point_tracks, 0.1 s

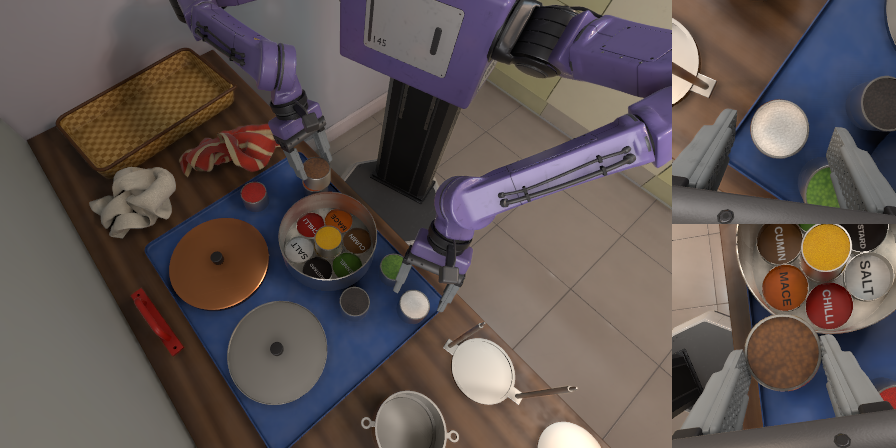R -48 -126 784, 27 69 67, -74 60 -31, 59. L 158 128 697, -20 78 60, -90 -38 20, 75. Base. Camera 774, 0 -47 -88
0: (292.2, 111.9, 0.703)
1: (326.3, 152.7, 0.796)
2: (297.8, 173.2, 0.772)
10: (443.6, 244.0, 0.625)
11: (395.9, 281.5, 0.706)
12: (444.4, 302.8, 0.687)
base: (0.000, 0.000, 0.000)

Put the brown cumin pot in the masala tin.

0: (309.6, 138.1, 0.674)
1: (341.2, 174.4, 0.771)
2: (322.0, 196.5, 0.746)
10: (443.7, 244.2, 0.625)
11: (396.0, 281.6, 0.706)
12: (444.4, 302.9, 0.687)
